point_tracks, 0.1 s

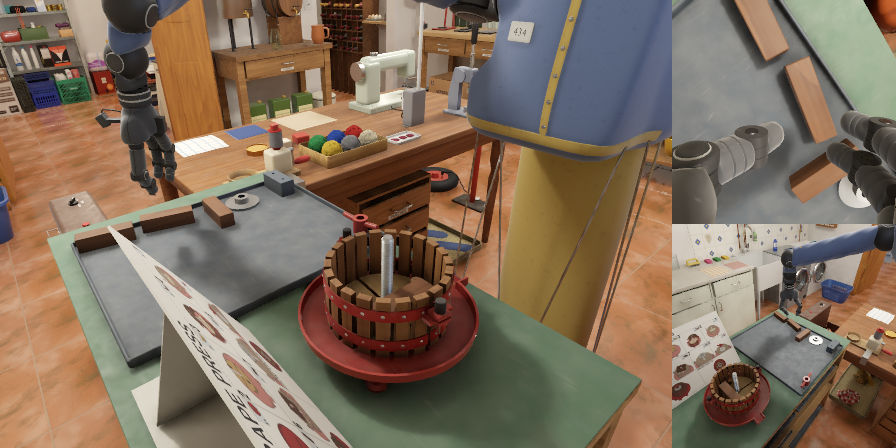R -399 -90 967, -4 83 56, 6 -56 83, 43, tips 0 -12 177, 15 58 178, -15 50 179. Base. Camera 520, -4 -87 -49
0: (141.6, 130.1, 0.899)
1: (146.9, 189.0, 0.940)
2: (158.6, 175.2, 0.993)
3: (0.000, -0.012, 0.177)
4: (0.015, 0.058, 0.178)
5: (-0.015, 0.050, 0.179)
base: (0.000, 0.000, 0.000)

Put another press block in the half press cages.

0: (141.0, 146.3, 0.936)
1: (146.1, 202.6, 0.975)
2: (154.0, 188.8, 1.027)
4: (0.015, 0.057, 0.178)
5: (-0.015, 0.050, 0.178)
